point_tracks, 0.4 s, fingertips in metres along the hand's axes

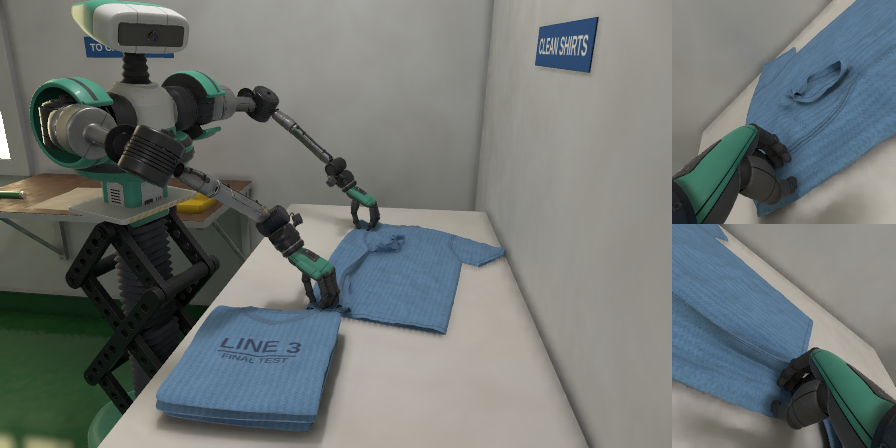R -38 181 1230, 2 95 32, 95 8 -31, 20, tips 15 29 125, 21 64 125, 4 65 125, -12 65 122, -28 67 109. L 94 7 1736, 0 95 32, -95 -10 30, 20, tips 15 -29 125, 21 -65 125, 4 -64 125, -13 -65 122, -28 -68 109. Base. Camera 589, 0 -95 -32
0: (317.4, 252.0, 1.192)
1: (311.3, 297.3, 1.236)
2: (327.0, 299.3, 1.224)
3 thumb: (0.015, 0.029, 0.125)
4 index: (0.021, 0.064, 0.125)
5 middle: (0.004, 0.065, 0.125)
6 ring: (-0.012, 0.065, 0.122)
7 little: (-0.028, 0.067, 0.109)
10: (363.2, 191.0, 1.697)
11: (357.0, 224.6, 1.742)
12: (368.5, 225.8, 1.730)
13 thumb: (0.015, -0.029, 0.125)
14 index: (0.021, -0.065, 0.125)
15 middle: (0.004, -0.064, 0.125)
16 ring: (-0.013, -0.065, 0.122)
17 little: (-0.028, -0.068, 0.109)
base: (0.000, 0.000, 0.000)

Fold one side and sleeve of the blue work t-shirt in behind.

0: (311.8, 251.9, 1.196)
1: (305.7, 297.0, 1.241)
2: (321.6, 299.1, 1.228)
10: (362.1, 191.4, 1.699)
11: (355.9, 224.9, 1.744)
12: (367.3, 226.1, 1.732)
13 thumb: (0.015, -0.029, 0.124)
14 index: (0.021, -0.064, 0.126)
16 ring: (-0.013, -0.066, 0.122)
